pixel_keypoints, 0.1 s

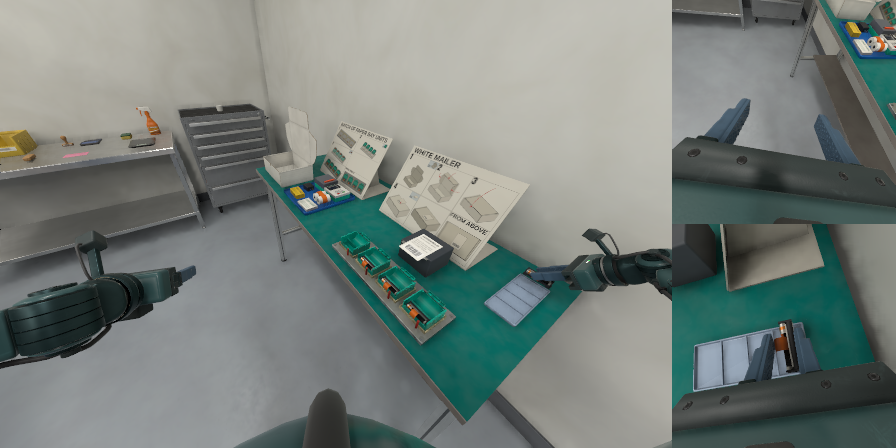R 573 139 628, -36 25 90, 85 -30 43, 26. L -347 104 456, -18 -1 98, 98 -12 18, 83. Base. Camera 546, 0 -81 -59

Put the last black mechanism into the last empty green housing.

R759554478695565485701558479 L286602500 B500500500
